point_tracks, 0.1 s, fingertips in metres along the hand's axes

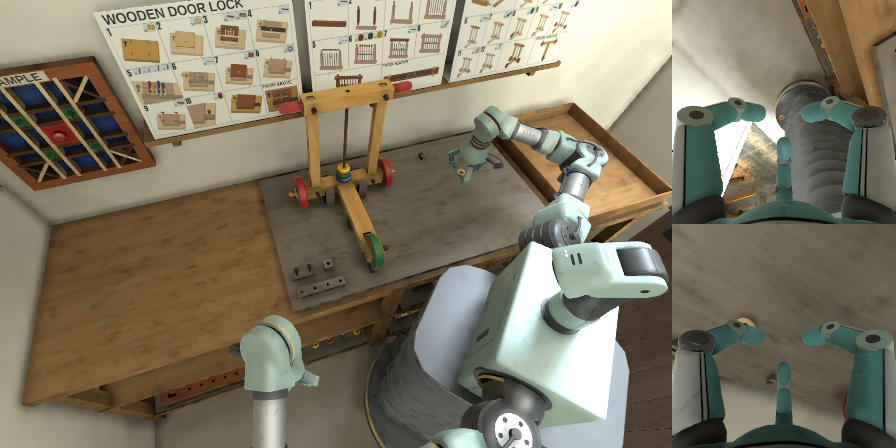R 449 -182 1198, -3 49 87, -96 23 -17, 46, tips 0 -31 133, 26 15 132, -27 15 132. L -108 329 731, -2 57 82, -25 -80 55, 44, tips 0 30 133, 26 -15 133, -26 -15 133. Base. Camera 1780, 2 -56 -83
0: (474.5, 148.7, 1.094)
1: (469.6, 169.9, 1.204)
2: (453.0, 173.7, 1.193)
3 thumb: (0.000, -0.031, 0.133)
4 index: (0.026, 0.015, 0.132)
5 middle: (-0.027, 0.015, 0.132)
10: (278.6, 362.0, 0.632)
11: (282.6, 359.6, 0.749)
12: (287.7, 390.7, 0.714)
13 thumb: (0.000, 0.030, 0.133)
14 index: (0.026, -0.015, 0.133)
15 middle: (-0.026, -0.015, 0.133)
base: (0.000, 0.000, 0.000)

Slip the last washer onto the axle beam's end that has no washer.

0: (477.4, 144.7, 1.122)
1: (473.6, 168.0, 1.227)
2: (456.0, 168.8, 1.223)
3 thumb: (0.000, -0.032, 0.134)
4 index: (0.027, 0.015, 0.133)
5 middle: (-0.026, 0.015, 0.133)
10: (278.5, 362.0, 0.632)
11: (282.6, 359.6, 0.749)
12: (287.7, 390.6, 0.714)
13 thumb: (0.000, 0.031, 0.133)
14 index: (0.027, -0.016, 0.133)
15 middle: (-0.027, -0.016, 0.133)
base: (0.000, 0.000, 0.001)
